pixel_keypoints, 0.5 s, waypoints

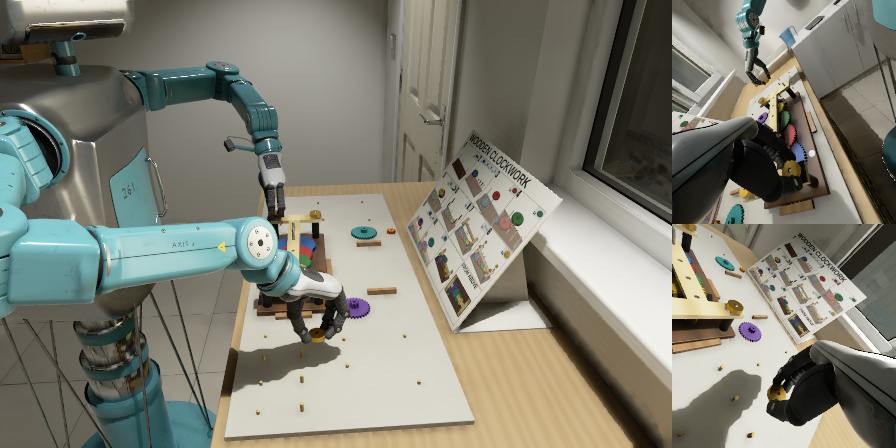R -29 170 722, 2 89 45, 89 -22 40, 19, tips 15 28 124, 24 62 126, 7 62 125. L -149 -30 1095, 1 89 45, -40 -41 82, 19, tips 16 -27 124, 25 -61 126, 7 -62 125. Base. Camera 564, -1 -89 -45

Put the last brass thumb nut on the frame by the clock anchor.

R436486619435581611446573610t502517495i499490497m500494498 L433409500436478495439483506t502483495i498509497m500507497 B500500500
